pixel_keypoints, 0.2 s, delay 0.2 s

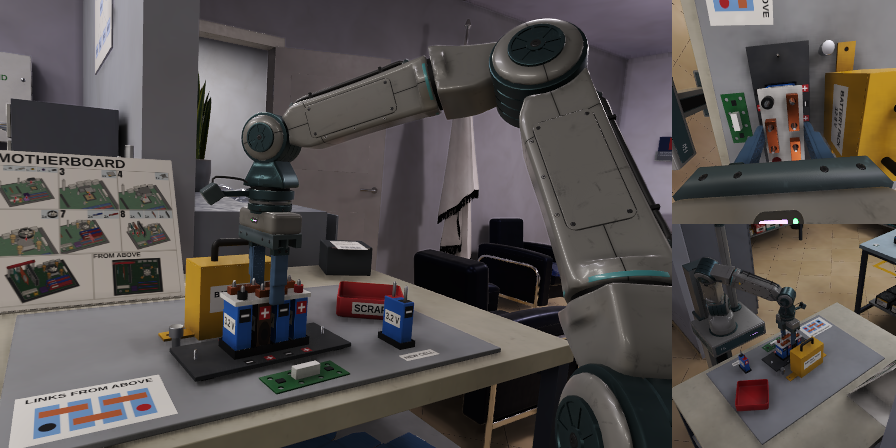R -104 100 685, -6 99 12, -59 -13 80, 53. Base. Camera 289, 6 -99 -12

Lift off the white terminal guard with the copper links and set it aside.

R433471498441598502420583494 B500500500
